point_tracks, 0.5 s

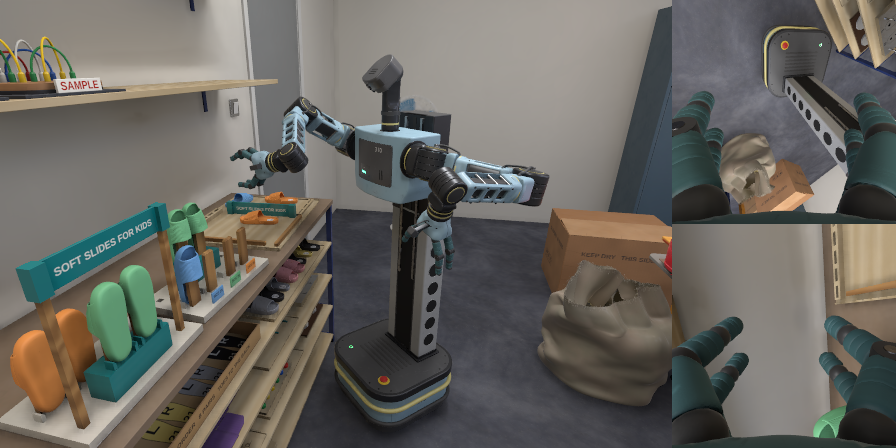R -301 -172 1269, -81 9 58, 24 95 20, 67, tips 18 -41 130, 19 42 131, -19 41 131, -19 -42 131. L 241 72 1051, -6 72 70, -54 -61 58, 112, tips 19 66 131, 19 -66 131, -19 -66 131, -19 66 131. Base. Camera 594, -2 -93 -37
0: (267.6, 162.8, 1.199)
1: (237.1, 156.0, 1.260)
2: (244.9, 182.4, 1.277)
3: (0.018, -0.041, 0.130)
4: (0.019, 0.042, 0.131)
5: (-0.019, 0.041, 0.131)
6: (-0.019, -0.042, 0.131)
10: (436.2, 217.4, 0.968)
11: (409.5, 234.7, 1.090)
12: (442.9, 266.9, 1.013)
13: (0.019, 0.066, 0.131)
14: (0.019, -0.066, 0.131)
15: (-0.019, -0.066, 0.131)
16: (-0.019, 0.066, 0.131)
base: (0.000, 0.000, 0.000)

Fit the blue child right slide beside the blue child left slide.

0: (294.9, 136.8, 1.271)
1: (262.1, 149.3, 1.320)
2: (281.4, 167.0, 1.349)
3: (0.018, -0.042, 0.130)
5: (-0.019, 0.042, 0.131)
10: (436.8, 217.4, 0.968)
11: (410.0, 234.6, 1.090)
12: (443.4, 266.9, 1.013)
